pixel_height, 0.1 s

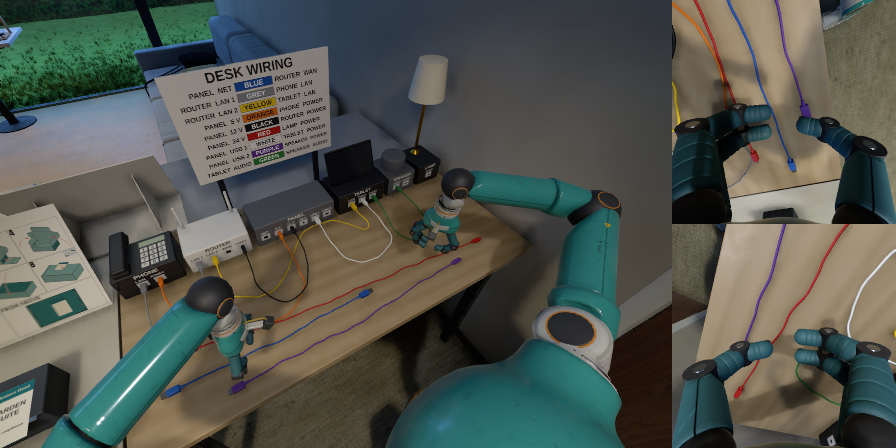R 259 666 545, -5 100 3, -86 -6 51, 21, tips 0 -20 130, 12 18 130, -12 18 131. L -209 663 249, 0 100 1, 14 1 -99, 24, tips 0 21 130, 12 -20 131, -12 -20 131. Base. Camera 754, -1 72 69, 100 1 0

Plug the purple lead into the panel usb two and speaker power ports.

R440246086498519498499t500501500i500500500m500500500 L239361084499486499499t500500500i500500500m500500500
